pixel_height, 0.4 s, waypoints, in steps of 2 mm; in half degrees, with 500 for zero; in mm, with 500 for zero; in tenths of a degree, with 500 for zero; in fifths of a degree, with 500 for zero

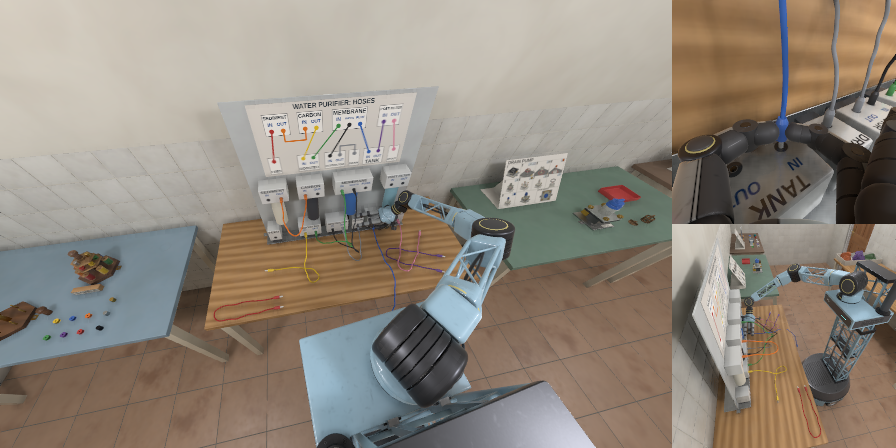R 217 1029 840, -57 82 2, -82 -56 -14, 6, tips 0 -18 158, 30 124 158, 0 11 160, -30 126 156. Base. Head -16 50. Camera 1888, 0 77 64, 100 0 0

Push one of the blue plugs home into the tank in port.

R372225430500500500494t500517489i500503496m500472479r500499500 B500500500
